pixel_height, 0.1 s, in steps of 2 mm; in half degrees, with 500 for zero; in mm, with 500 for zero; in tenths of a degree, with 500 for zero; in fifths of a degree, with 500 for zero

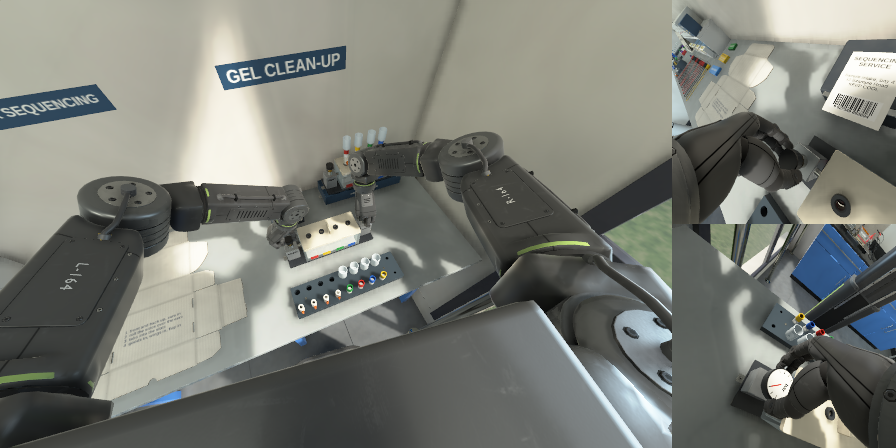R 101 617 450, -5 96 27, 19 27 -94, 38, tips 12 12 105, 20 62 106, 5 63 105, -9 34 56, -18 33 50. L -153 618 352, 27 96 2, 96 -27 6, 25, tips 13 -18 105, 20 -56 106, 5 -55 106, -9 -34 55, -18 -33 50. Base. Head -14 56. Camera 1532, 0 83 56, 100 0 0

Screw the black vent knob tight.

R365214457501550500483t501514497i499494498m500496498r500500497l501500498 L287239457500550500484t500489498i499507498m500502498r500500499l501500499
